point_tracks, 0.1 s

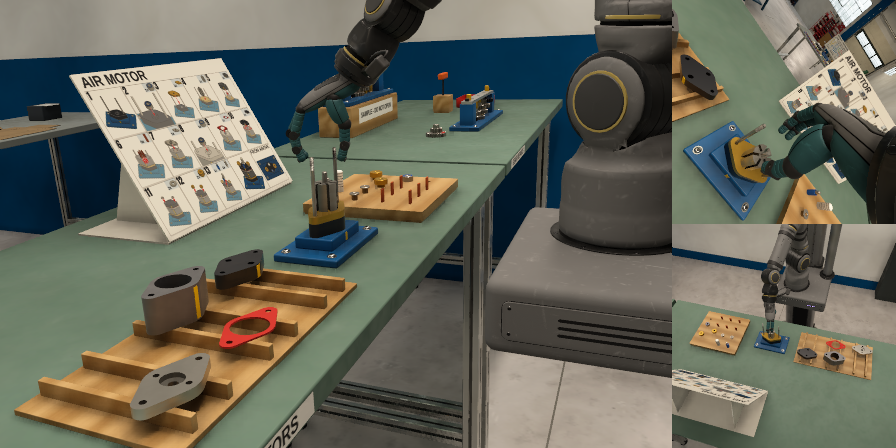R -20 -101 912, 5 95 32, -97 -3 25, 46, tips 13 10 105, 18 68 106, 3 68 105. Base. Camera 306, -5 -96 -29
0: (315.8, 66.2, 0.873)
1: (343.0, 152.6, 0.904)
2: (298.7, 152.3, 0.920)
3: (0.013, 0.010, 0.105)
4: (0.018, 0.068, 0.106)
5: (0.003, 0.068, 0.105)
base: (0.000, 0.000, 0.000)

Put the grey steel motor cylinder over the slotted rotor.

0: (294.1, 45.3, 0.827)
1: (331.1, 137.1, 0.853)
2: (271.3, 137.2, 0.876)
3: (0.013, 0.000, 0.104)
4: (0.018, 0.078, 0.105)
5: (0.003, 0.078, 0.105)
